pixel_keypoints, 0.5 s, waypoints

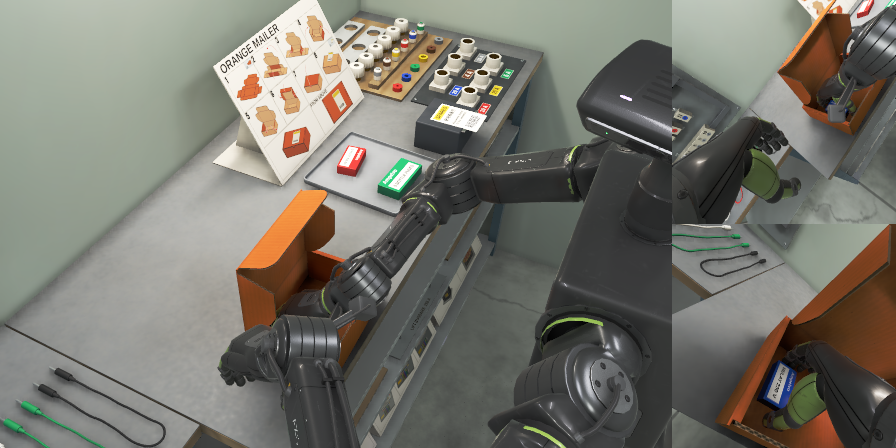R -57 214 1183, 1 74 67, -90 -29 33, 79, tips 15 -1 124, 21 93 126, 4 94 125, -13 94 121, -28 95 107. L -87 218 923, 1 75 66, 63 51 -59, 52, tips 15 -14 124, 21 -80 125, 4 -81 125, -13 -81 122, -27 -83 109. Base. Camera 1797, 0 -74 -67

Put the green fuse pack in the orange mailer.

R494559447520649451469621450t500506500i500498500m500498500r500499500l500499500 L428653500452767499419713501t500500500i500500500m500500500r500500500l500500500 B500500500
